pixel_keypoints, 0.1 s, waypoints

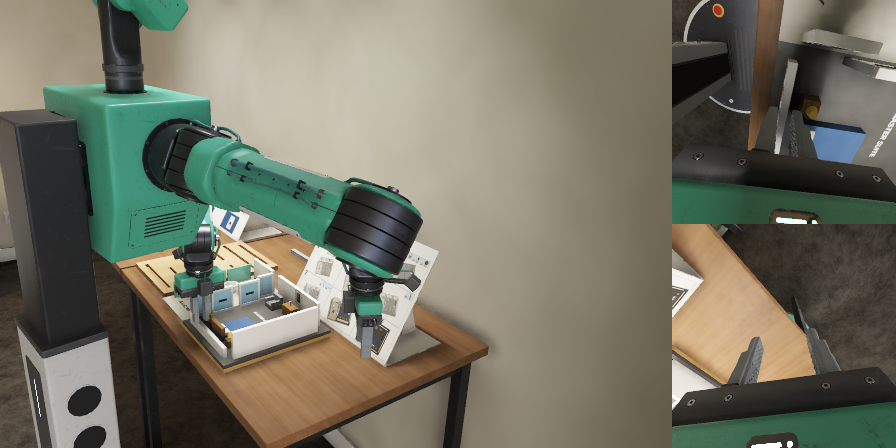R 56 243 1132, -3 94 33, 10 34 -94, 52. L -339 232 1397, -5 94 33, 81 -16 56, 16. Base. Camera 757, 3 -94 -33

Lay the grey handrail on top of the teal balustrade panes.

R529598500524663500529691500 L370533507383595511361603503 B501500500
